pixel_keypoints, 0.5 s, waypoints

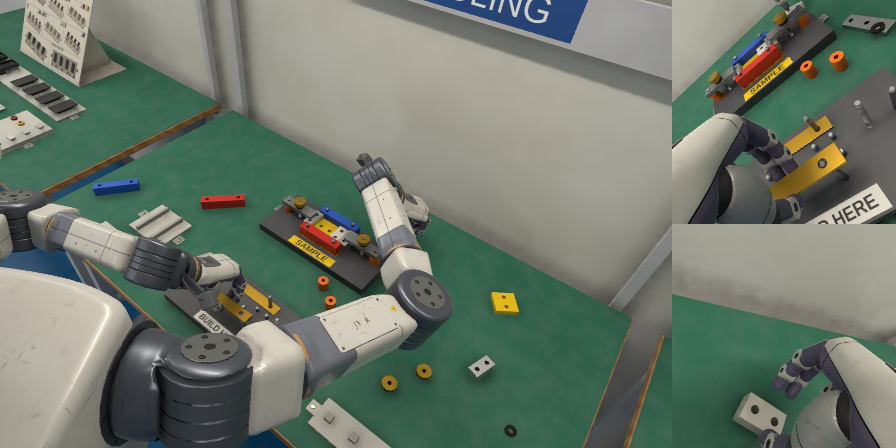R 165 16 1106, -4 71 70, 95 -20 26, 37, tips 15 21 124, 24 73 125, 6 73 125, -10 40 66, -22 39 59. L -215 152 897, -5 71 70, -62 53 -58, 18, tips 15 -31 124, 23 -64 125, 6 -64 126, -10 -42 56, -22 -41 52. Base. Camera 832, 4 -71 -70

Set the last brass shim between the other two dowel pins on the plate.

R574453500557512501576505499t500499500i500500500m500500500r500500500l500500500 L382558507386623511395612502t501488497i499505498m500506498r500500500l501501501 B500500500
